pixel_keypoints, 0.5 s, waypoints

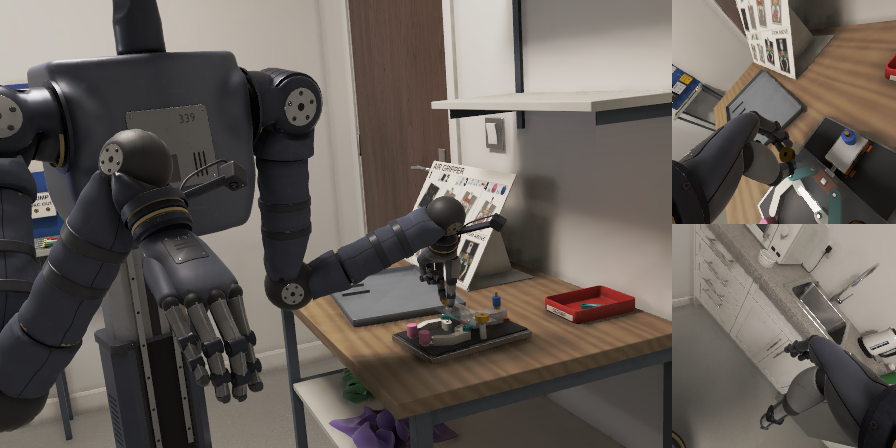R -115 137 676, 9 97 21, 60 11 -79, 96, tips 15 -12 123, 21 106 124, 4 106 125, -13 107 122, -28 104 102. L 230 151 1406, 9 97 22, 4 21 -98, 18, tips 16 -30 124, 24 -62 125, 6 -63 125, -10 -40 62, -21 -40 56. Base. Camera 524, -9 -97 -20

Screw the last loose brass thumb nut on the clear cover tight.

R369530501359683501414731501 L607524500607611509615607490t501482495i499506498m499509496r500500496l500499496 B500500500
